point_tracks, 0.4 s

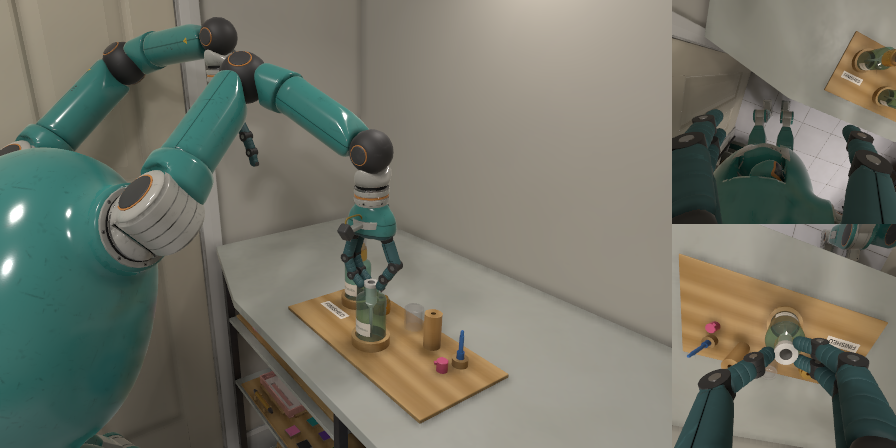R 65 101 898, 3 93 36, -80 -19 57, 19, tips 0 -18 145, 12 18 146, -12 18 146. L -226 -145 1057, 1 94 33, 80 19 -57, 126, tips 0 75 145, 12 -74 147, -12 -74 147. Camera 533, -1 -94 -33
0: (370.8, 216.5, 0.856)
1: (380.4, 282.0, 0.887)
2: (362.4, 276.6, 0.909)
3: (0.000, -0.018, 0.145)
4: (0.012, 0.018, 0.146)
5: (-0.012, 0.018, 0.146)
10: (222.9, 95.8, 1.017)
11: (252.2, 158.2, 1.015)
12: (205.6, 150.4, 1.099)
13: (0.000, 0.075, 0.145)
14: (0.012, -0.074, 0.147)
15: (-0.012, -0.074, 0.147)

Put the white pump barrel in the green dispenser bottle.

0: (370.9, 214.9, 0.855)
1: (382.4, 281.1, 0.884)
2: (360.5, 274.5, 0.911)
3: (0.000, -0.023, 0.145)
4: (0.012, 0.022, 0.146)
5: (-0.012, 0.021, 0.146)
10: (223.1, 95.8, 1.017)
11: (252.4, 158.2, 1.015)
12: (205.8, 150.4, 1.099)
